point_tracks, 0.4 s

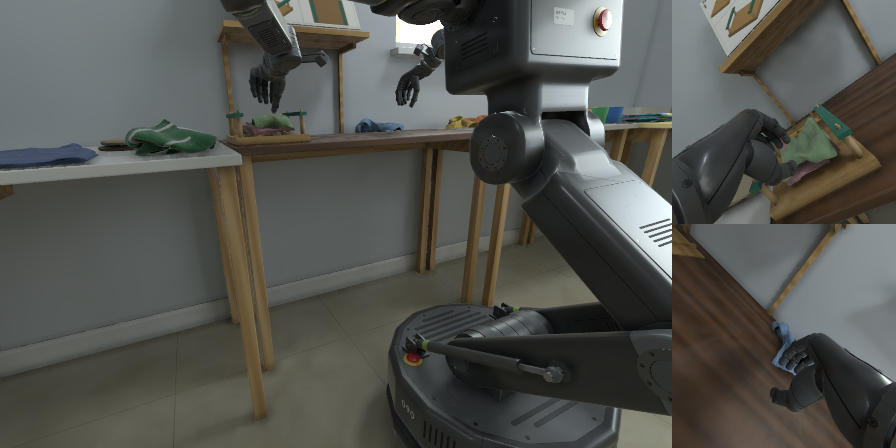R 263 -456 1189, -8 89 44, -61 -39 68, 38, tips 15 20 124, 21 73 125, 4 73 125, -12 74 122, -28 75 109. L -178 -335 881, -21 62 76, 36 77 -53, 28, tips 15 -25 124, 21 -68 126, 4 -68 125, -13 -68 122, -27 -70 109. Base. Camera 848, -3 -95 -32
0: (411.0, 66.2, 1.136)
1: (411.0, 102.7, 1.170)
2: (399.3, 100.7, 1.209)
3: (0.015, 0.020, 0.124)
4: (0.021, 0.073, 0.125)
5: (0.004, 0.073, 0.125)
6: (-0.012, 0.074, 0.122)
7: (-0.028, 0.075, 0.109)
10: (274.1, 59.0, 0.791)
11: (273.4, 107.5, 0.869)
12: (269.1, 97.7, 0.894)
13: (0.015, -0.025, 0.124)
14: (0.021, -0.068, 0.126)
15: (0.004, -0.068, 0.125)
16: (-0.013, -0.068, 0.122)
17: (-0.027, -0.070, 0.109)
base: (0.000, 0.000, 0.000)

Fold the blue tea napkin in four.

0: (411.0, 66.2, 1.136)
1: (411.0, 102.8, 1.170)
2: (399.3, 100.7, 1.209)
5: (0.004, 0.074, 0.125)
10: (273.3, 44.9, 0.783)
11: (274.9, 97.0, 0.850)
12: (271.0, 89.6, 0.881)
